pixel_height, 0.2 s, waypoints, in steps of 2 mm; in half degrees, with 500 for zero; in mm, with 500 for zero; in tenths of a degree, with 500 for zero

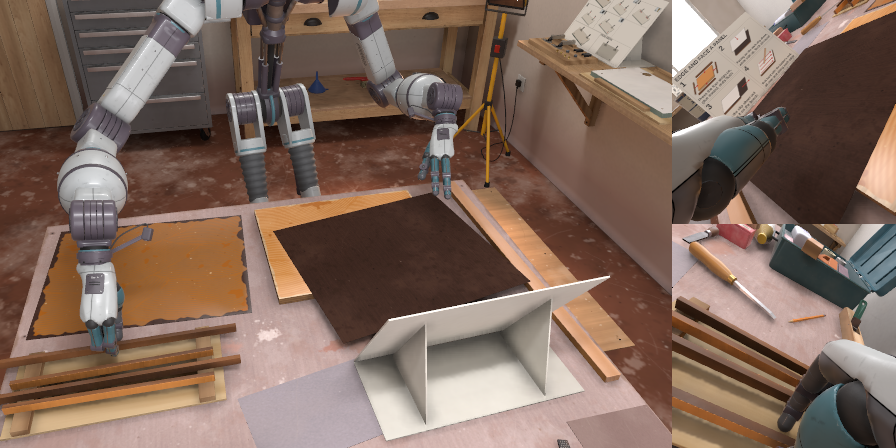R -435 875 819, -1 100 1, 9 1 -100, 8, tips 22 38 153, 23 78 155, 9 54 93. L 315 853 1425, 11 98 -15, 11 14 98, 35, tips 72 -128 92, 37 -177 119, 6 -189 126. Base. Camera 1678, 1 57 82, 100 -2 0

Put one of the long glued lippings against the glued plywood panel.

R114340402499500499492t500507500i501495500m500500500 L439183413500500500501t500500500i500500500m500500500 B500500500
